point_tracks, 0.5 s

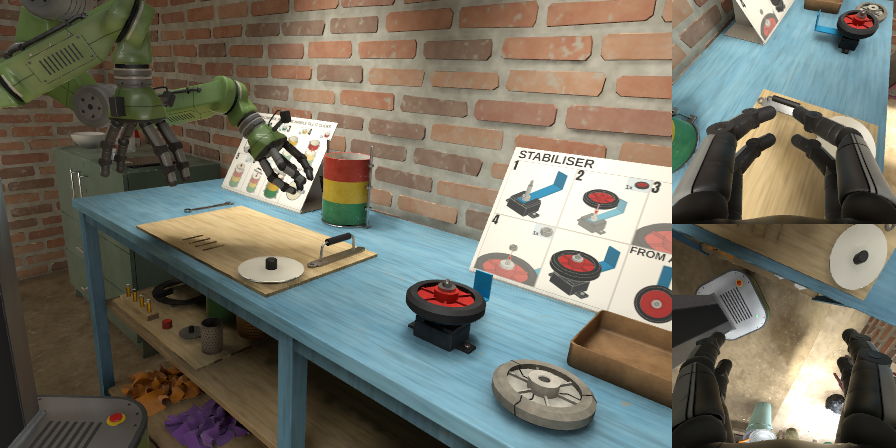R -344 -93 847, -2 94 34, 93 14 -33, 126, tips 18 -74 147, 18 74 147, -18 74 147, -18 -74 147. L -81 -94 1052, 65 76 -2, -39 31 -87, 18, tips 19 17 147, 18 -17 147, -18 -17 147, -18 17 146. Base. Camera 396, 4 -95 -29
0: (135.6, 102.7, 0.806)
1: (112.2, 167.2, 0.871)
2: (177.0, 175.7, 0.822)
3: (0.018, -0.074, 0.147)
4: (0.018, 0.074, 0.147)
5: (-0.018, 0.074, 0.147)
6: (-0.018, -0.074, 0.147)
10: (264.0, 140.2, 1.055)
11: (294.8, 182.9, 1.036)
12: (302.5, 178.9, 1.069)
13: (0.019, 0.017, 0.147)
14: (0.018, -0.017, 0.147)
15: (-0.018, -0.017, 0.147)
16: (-0.018, 0.017, 0.146)
base: (0.000, 0.000, 0.000)

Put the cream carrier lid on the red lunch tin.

0: (135.9, 102.7, 0.807)
1: (112.4, 167.2, 0.871)
2: (177.2, 175.7, 0.823)
10: (241.8, 170.1, 1.001)
11: (264.0, 216.3, 0.955)
12: (277.7, 212.8, 0.983)
13: (0.019, 0.016, 0.146)
14: (0.018, -0.018, 0.147)
15: (-0.018, -0.017, 0.146)
